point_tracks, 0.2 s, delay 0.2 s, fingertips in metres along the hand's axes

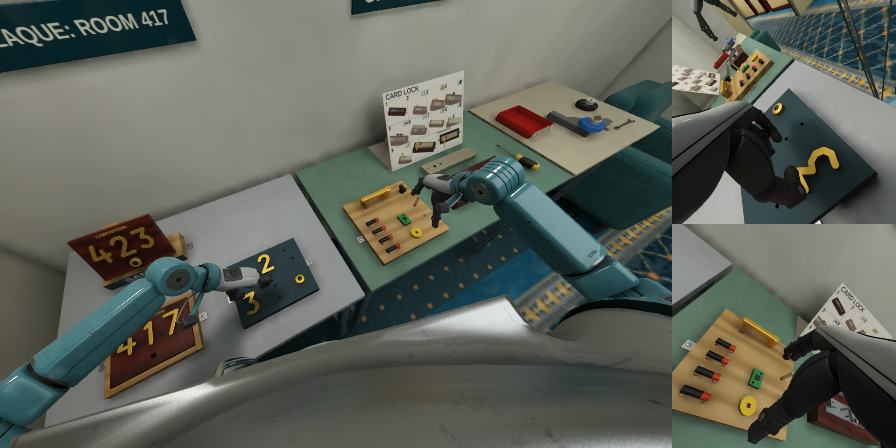R 247 -48 623, 0 57 82, -25 -80 55, 96, tips 15 -12 123, 21 106 124, 4 106 125. L -229 189 623, -2 57 82, -90 35 -27, 24, tips 16 -20 107, 16 -74 107, 7 -44 74. Base. Camera 675, 0 -57 -82
0: (440.6, 173.6, 0.524)
1: (434.2, 222.5, 0.591)
2: (414.7, 190.9, 0.655)
3 thumb: (0.015, -0.012, 0.123)
4 index: (0.021, 0.106, 0.124)
5 middle: (0.004, 0.106, 0.125)
10: (238.1, 274.1, 0.525)
11: (244.6, 294.3, 0.617)
12: (260.4, 287.4, 0.629)
13 thumb: (0.016, -0.020, 0.107)
14 index: (0.016, -0.074, 0.107)
15 middle: (0.007, -0.044, 0.074)
base: (0.000, 0.000, 0.000)

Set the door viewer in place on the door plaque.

0: (440.6, 173.6, 0.525)
1: (434.2, 222.5, 0.592)
2: (414.7, 191.0, 0.655)
10: (280.1, 262.3, 0.555)
11: (280.3, 283.3, 0.647)
12: (294.7, 276.4, 0.660)
15 middle: (0.007, -0.043, 0.073)
